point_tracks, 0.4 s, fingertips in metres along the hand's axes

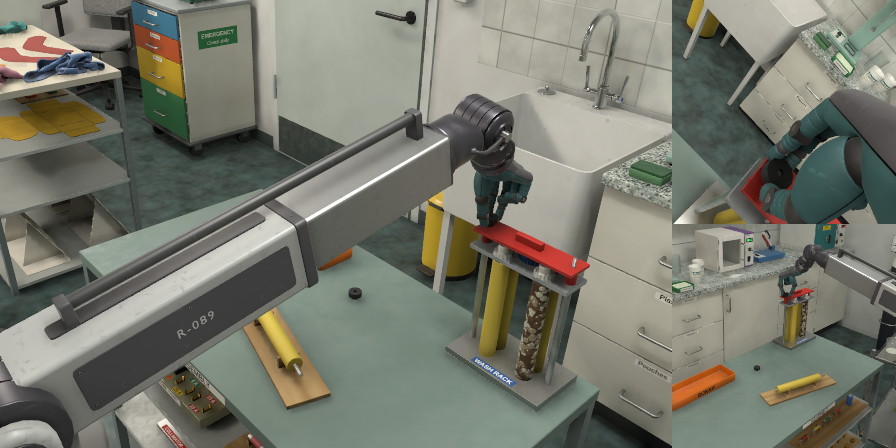R 261 -14 1144, -1 88 48, 60 -38 70, 20, tips 15 29 122, 24 63 123, 7 64 123, -8 29 70, -16 30 61. Base. Camera 818, 2 -87 -49
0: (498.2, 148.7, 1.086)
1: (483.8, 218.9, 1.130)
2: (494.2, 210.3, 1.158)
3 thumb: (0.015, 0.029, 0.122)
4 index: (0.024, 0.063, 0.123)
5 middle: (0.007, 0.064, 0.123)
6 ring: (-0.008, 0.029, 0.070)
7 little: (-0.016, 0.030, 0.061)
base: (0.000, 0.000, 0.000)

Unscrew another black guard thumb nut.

0: (499.2, 149.2, 1.085)
1: (492.2, 218.3, 1.133)
2: (486.8, 211.5, 1.154)
3 thumb: (0.016, 0.043, 0.117)
4 index: (0.023, 0.054, 0.121)
5 middle: (0.006, 0.057, 0.120)
6 ring: (-0.008, 0.027, 0.065)
7 little: (-0.016, 0.031, 0.058)
base: (0.000, 0.000, -0.001)
